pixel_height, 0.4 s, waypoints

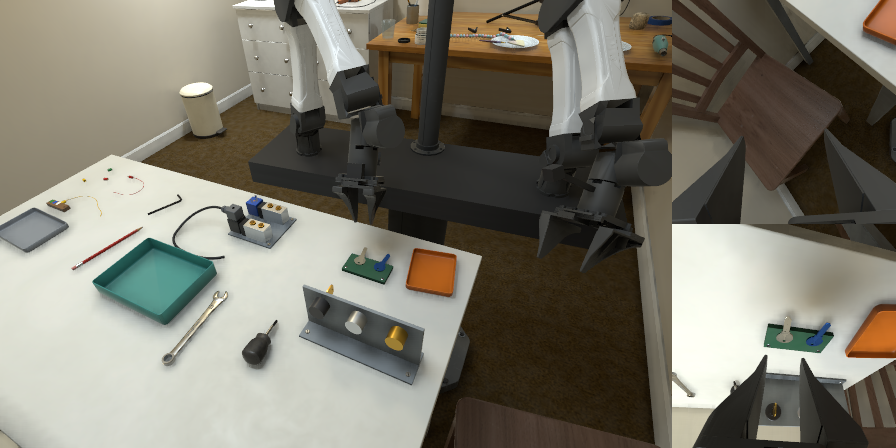R 25 505 624, -13 86 -50, 94 -5 -34, 31. L 354 487 464, -35 77 -54, -45 37 81, 75. Camera 587, -4 64 77, 100 7 0

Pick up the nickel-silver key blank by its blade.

R365224067518500499500
